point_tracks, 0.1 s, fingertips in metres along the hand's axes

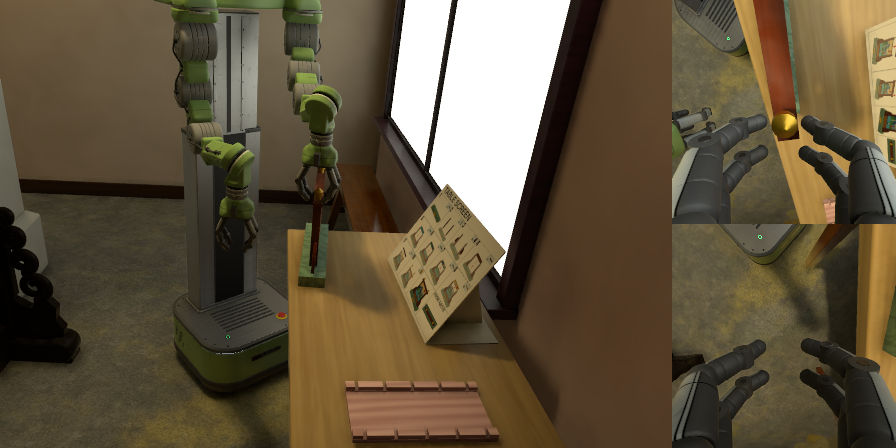R -283 57 1547, -8 90 43, 100 10 -1, 35, tips 18 -25 146, 18 25 147, -18 25 146, -18 -25 146. L -52 -81 1488, -8 89 46, 98 15 -12, 34, tips 18 25 146, 18 -25 147, -18 -25 146, -18 24 147. Base. Camera 842, 8 -90 -43
0: (236.4, 204.7, 1.495)
1: (226.7, 242.0, 1.548)
2: (245.7, 243.9, 1.547)
3 thumb: (0.018, -0.025, 0.146)
4 index: (0.018, 0.025, 0.147)
5 middle: (-0.018, 0.025, 0.146)
6 ring: (-0.018, -0.025, 0.146)
10: (319.1, 152.2, 1.433)
11: (325.8, 194.9, 1.485)
12: (306.7, 192.1, 1.491)
13 thumb: (0.018, 0.025, 0.146)
14 index: (0.018, -0.025, 0.147)
15 middle: (-0.018, -0.025, 0.146)
16 ring: (-0.018, 0.024, 0.147)
base: (0.000, 0.000, 0.000)

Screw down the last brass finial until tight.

0: (236.3, 204.7, 1.495)
1: (226.8, 242.0, 1.548)
2: (245.6, 243.8, 1.547)
6 ring: (-0.018, -0.024, 0.146)
10: (319.1, 152.2, 1.433)
11: (324.6, 194.7, 1.485)
12: (307.8, 192.2, 1.491)
13 thumb: (0.018, 0.020, 0.146)
14 index: (0.018, -0.020, 0.147)
15 middle: (-0.018, -0.021, 0.146)
16 ring: (-0.018, 0.019, 0.147)
